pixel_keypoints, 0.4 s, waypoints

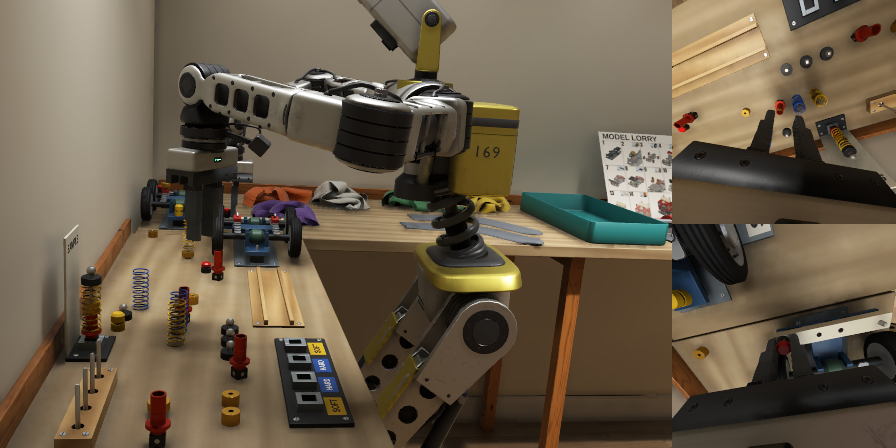R -252 -28 1610, -7 98 20, 99 4 16, 18. L -197 9 1025, -7 98 20, -42 16 -89, 26. Base. Camera 384, 7 -98 -21

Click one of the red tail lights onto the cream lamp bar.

R393404500386482501395482499 L368387500
